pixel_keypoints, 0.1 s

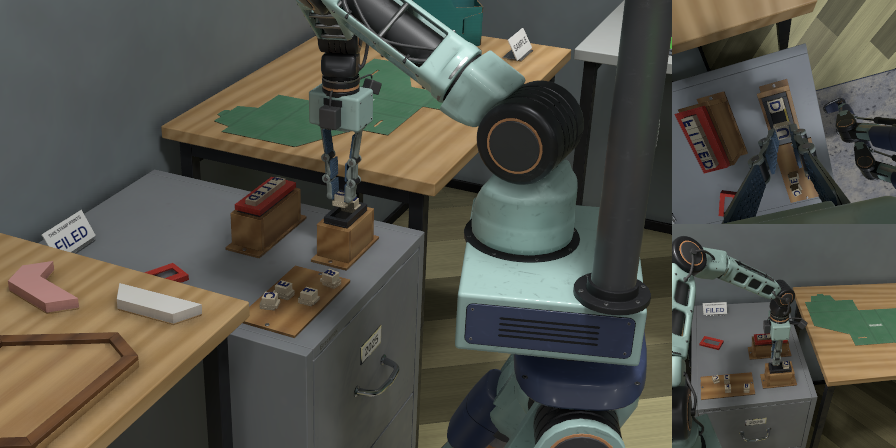R 10 -64 1970, 1 89 45, 89 20 -41, 21. Base. Camera 1694, 0 -89 -46

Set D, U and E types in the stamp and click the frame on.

R505347504496438504515444505 B500500500
